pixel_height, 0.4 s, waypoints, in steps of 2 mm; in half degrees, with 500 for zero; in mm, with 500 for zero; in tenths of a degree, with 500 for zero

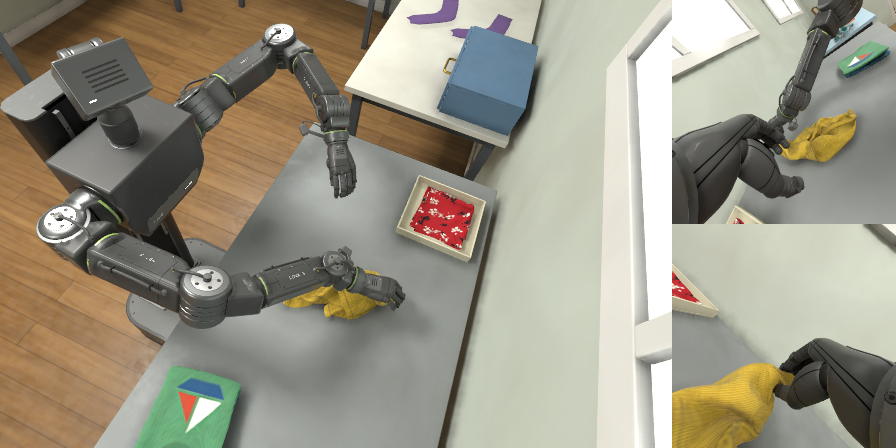R 239 918 371, 51 85 -11, 83 -52 -17, 2, tips 13 36 102, 18 51 105, 3 51 104, -11 47 103, -23 48 92. L 79 796 620, 6 96 -27, -23 28 93, 40, tips 13 -13 105, 18 -65 105, 3 -66 105, -10 -66 102, -23 -68 92. Base. Camera 1797, 8 84 54, 99 -10 0

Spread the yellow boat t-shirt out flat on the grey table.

R396299430501499500498t502506498i499494498m500498499r500501500l500501500 L334187500501500500501t500500500m500500500r500500500l500500500 B499499500
